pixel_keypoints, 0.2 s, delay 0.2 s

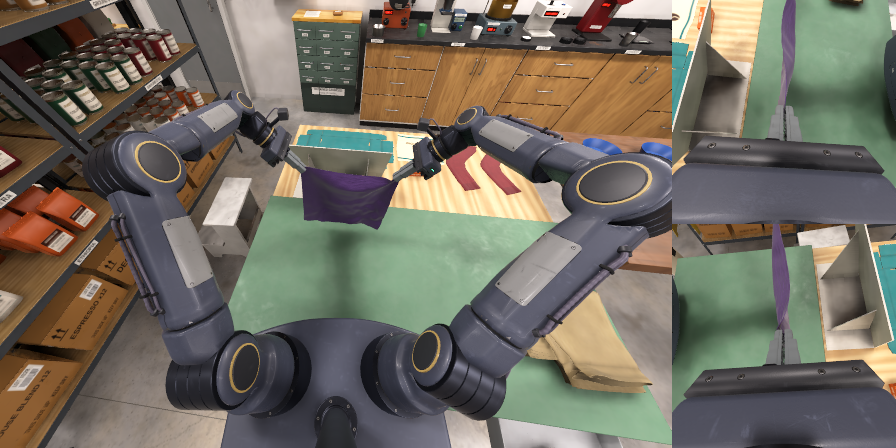R 187 -144 681, -63 39 67, 11 -81 57, 2. L -107 -174 693, 64 49 59, -10 82 -57, 2. Base. Head 0 55. Camera 1589, 0 -57 -82

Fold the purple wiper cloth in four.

R594401517559440511559430518 L435383516465424519465420511
